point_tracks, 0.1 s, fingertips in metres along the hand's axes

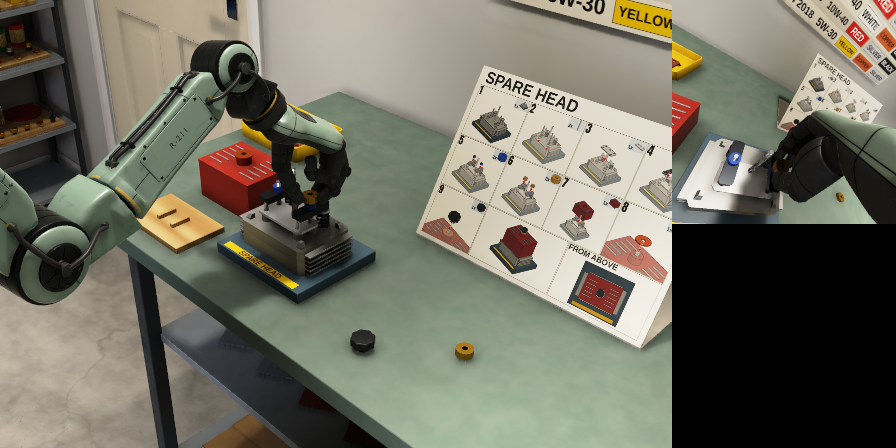R -43 -48 1296, 0 85 53, 91 -22 35, 16, tips 19 40 148, 31 75 150, 8 75 149, -13 50 70. Base. Camera 785, 0 -85 -53
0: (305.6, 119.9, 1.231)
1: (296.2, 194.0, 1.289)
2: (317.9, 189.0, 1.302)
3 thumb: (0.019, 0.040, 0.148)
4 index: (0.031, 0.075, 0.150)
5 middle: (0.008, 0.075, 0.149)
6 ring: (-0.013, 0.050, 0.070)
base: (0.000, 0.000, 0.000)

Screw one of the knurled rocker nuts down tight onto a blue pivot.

0: (305.3, 118.7, 1.233)
1: (299.8, 191.0, 1.295)
2: (313.5, 190.2, 1.297)
3 thumb: (0.022, 0.061, 0.140)
4 index: (0.029, 0.064, 0.146)
5 middle: (0.007, 0.065, 0.145)
6 ring: (-0.013, 0.050, 0.068)
